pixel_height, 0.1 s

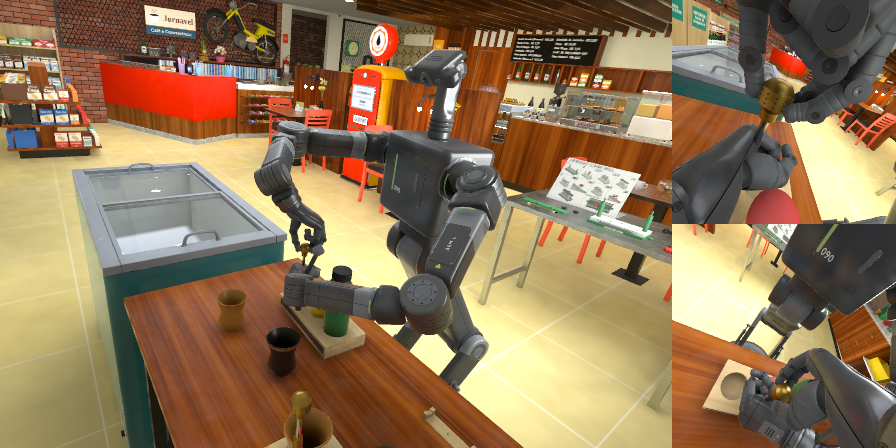R -39 468 943, -5 100 0, 94 4 33, 20, tips 16 30 124, 24 64 125, 5 65 125, -10 40 59, -21 40 54. L 3 584 988, 58 50 64, 73 4 -69, 0, tips 35 -65 102, 21 -42 63, 5 -40 64, -10 -38 59, -23 -38 55. Base. Camera 703, 4 38 92, 100 -10 0

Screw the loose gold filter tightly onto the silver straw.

R304246235498554498485t503531487i497484495m500485494r500501498l500501498 L316280107496501504500t500500500i500500500m500500500r499499500l497499494 B500500500
